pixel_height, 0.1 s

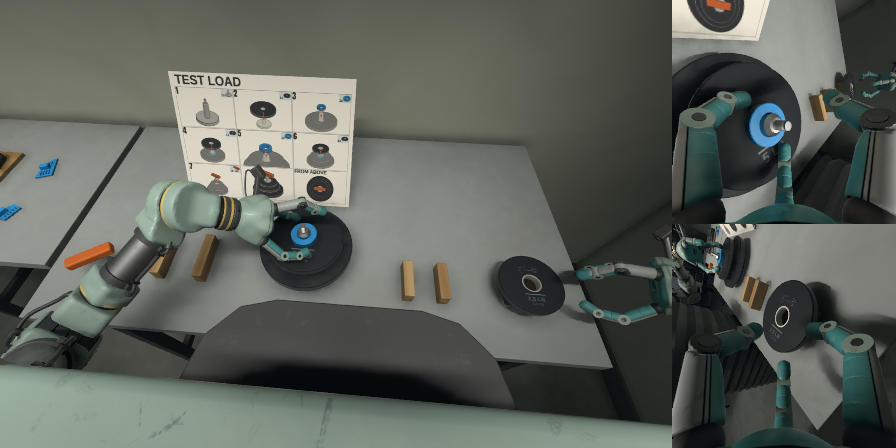R 473 533 218, -81 54 23, 52 84 -16, 56, tips 0 -36 147, 31 18 147, -32 18 147. L -66 520 339, 77 60 22, 58 -80 15, 88, tips 0 57 147, 44 -24 147, -43 -24 148. Base. Head 5 56. Camera 626, 0 83 56, 100 0 0

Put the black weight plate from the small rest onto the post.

R585284092500500500499t500500500i500500500m500500500 L304224115500500500540t500520500i520488500m480488499 B500500500 E500500
